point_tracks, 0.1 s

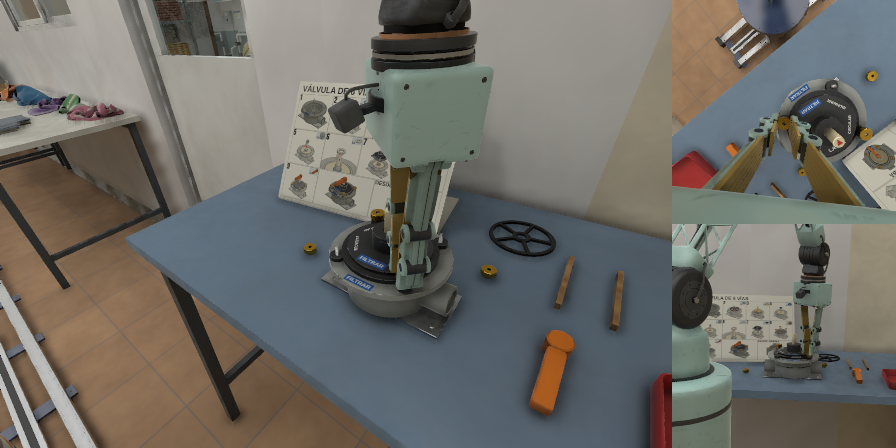R 92 53 427, 6 83 55, -12 -54 83, 22. Base. Camera 406, -6 -84 -54
0: (411.1, 180.2, 0.361)
1: (410.2, 273.9, 0.410)
2: (400.5, 253.3, 0.445)
base: (0.000, 0.000, 0.000)

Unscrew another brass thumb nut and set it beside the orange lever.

0: (411.1, 177.6, 0.361)
1: (409.3, 269.5, 0.412)
2: (401.8, 253.9, 0.439)
